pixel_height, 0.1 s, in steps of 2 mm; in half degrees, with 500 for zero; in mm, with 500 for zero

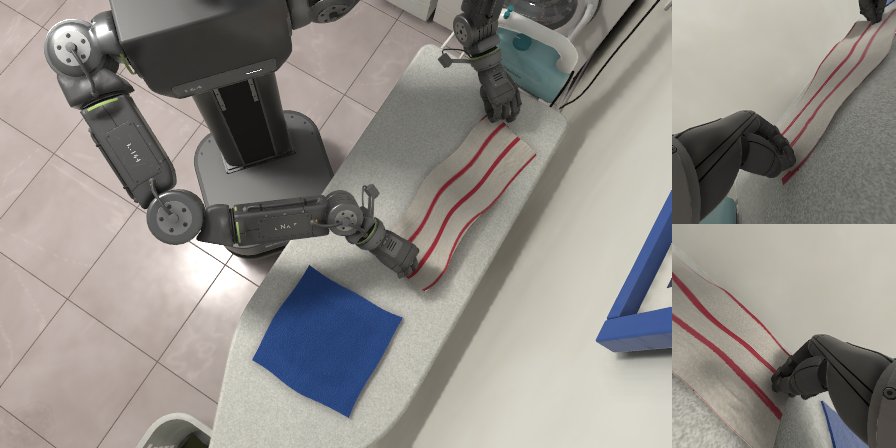R 141 1107 225, 29 94 -16, 81 -33 -48, 0, tips 12 34 106, 19 40 105, 3 39 106, -11 38 103, -23 40 92. L 337 1110 548, 16 94 -30, -44 34 83, 0, tips 15 -36 103, 17 -44 102, 4 -38 98, -11 -64 102, -24 -66 92. Camera 2003, -1 96 26, 100 1 0

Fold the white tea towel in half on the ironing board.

R408261447500500500500t503521490i498488494m501493496r500500500l500500500 L492116446500500500500t501495498i500507497m500500500l500500500
